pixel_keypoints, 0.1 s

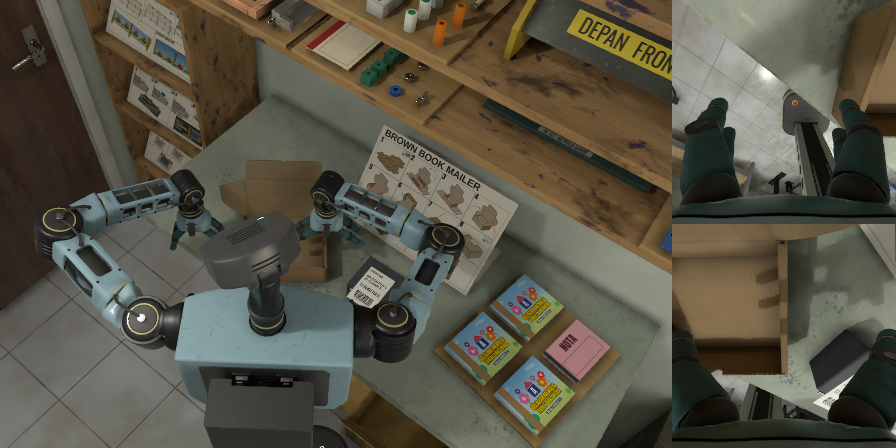R -28 43 1727, -4 58 82, 100 2 3, 112, tips 19 -93 114, 19 94 113, -19 94 114, -19 -94 114. L -358 44 1695, -3 58 82, 100 2 3, 112, tips 19 66 131, 19 -67 132, -19 -66 131, -19 66 131. Base. Camera 1541, 4 -58 -82

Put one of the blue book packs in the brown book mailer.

R498487494472524495521528493t500506504i500495504m500495504r500505504 L357483500i500500500m500500500r500500500 B500500500
